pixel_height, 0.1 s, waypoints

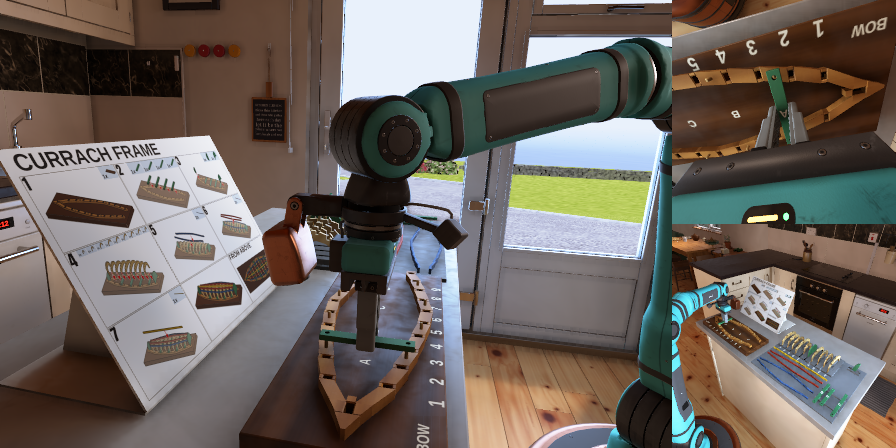R 44 244 477, 0 100 0, -21 0 -98, 14. Camera 309, 1 23 97, 100 -3 0

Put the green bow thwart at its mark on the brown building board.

R366339059500499499486
